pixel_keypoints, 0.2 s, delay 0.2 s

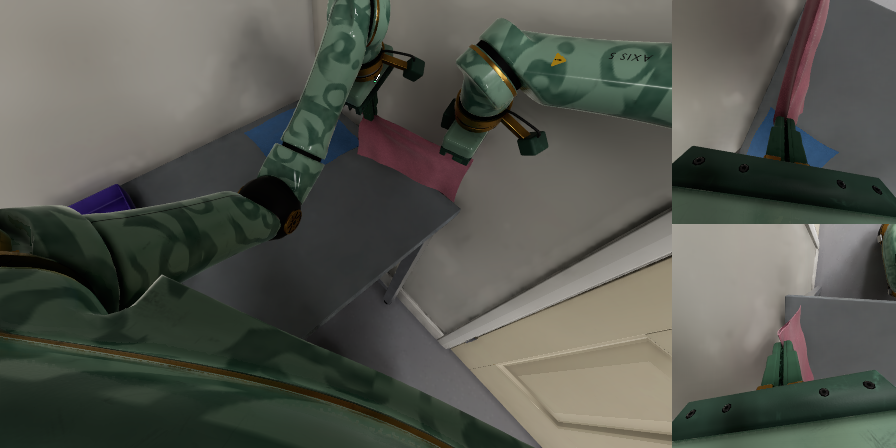R 229 -128 522, 21 25 94, -56 82 -9, 2. L 70 -229 584, 20 25 95, -56 82 -10, 2. Base. Camera 579, 0 -52 -86

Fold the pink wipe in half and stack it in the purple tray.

R640335500625389500621400500 L527265500530337501535328500 B502504553
